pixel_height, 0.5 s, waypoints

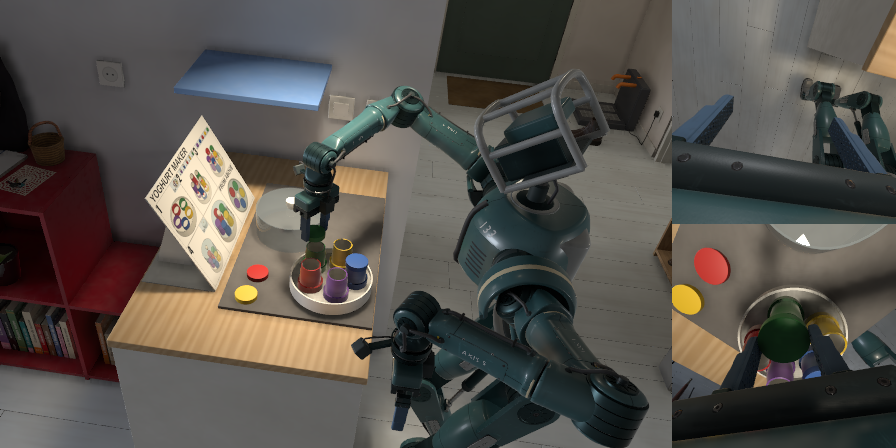R 14 907 1165, 0 100 -1, 68 1 74, 55. L 181 888 669, 0 100 0, 13 0 99, 110. Base. Camera 1065, 4 60 80, 100 -7 0

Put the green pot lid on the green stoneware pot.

R315236141500500500489 L398395177 B500500500
